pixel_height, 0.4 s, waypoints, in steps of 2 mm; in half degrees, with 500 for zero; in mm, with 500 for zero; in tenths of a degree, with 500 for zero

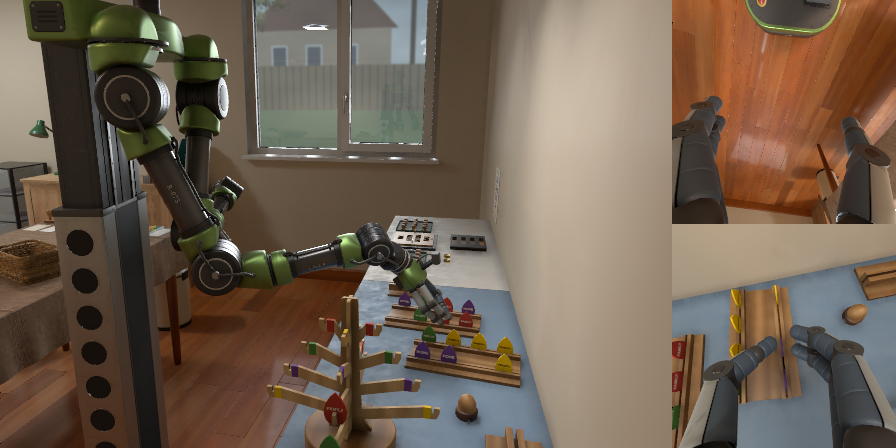R 247 483 1083, 61 74 -28, -37 -4 -93, 14, tips 0 -16 145, 12 15 147, -12 15 147. L -427 518 1651, 0 100 0, -100 0 4, 126, tips 0 75 145, 12 -74 147, -12 -74 147. Base. Camera 1404, 0 24 97, 100 0 0

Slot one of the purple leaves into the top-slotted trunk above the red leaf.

R443341425500500500501t500500500i500500500m500500500 L210254443500500500500 B500500500
